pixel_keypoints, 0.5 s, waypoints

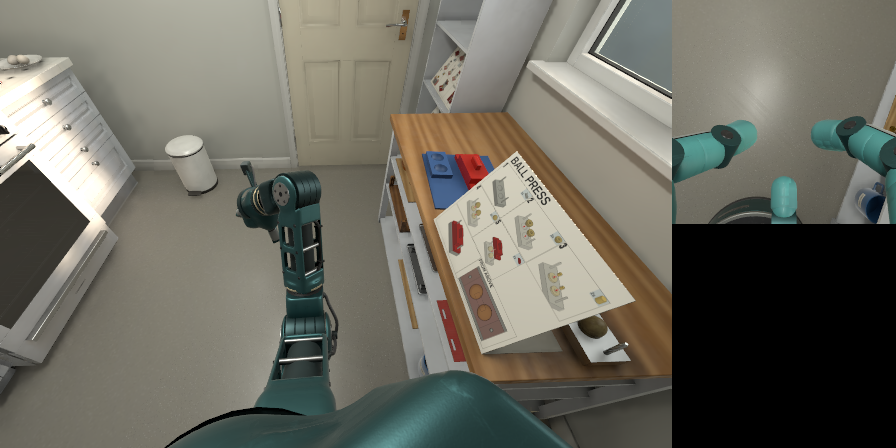R -165 -7 685, -13 25 96, 99 13 10, 42, tips 0 -29 152, 26 15 152, -25 14 152. Base. Head -45 49. Camera 688, 0 -66 -75

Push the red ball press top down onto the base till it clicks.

R426472501418492500447496501t500500500i500500500m500500500 B643477314 E501500
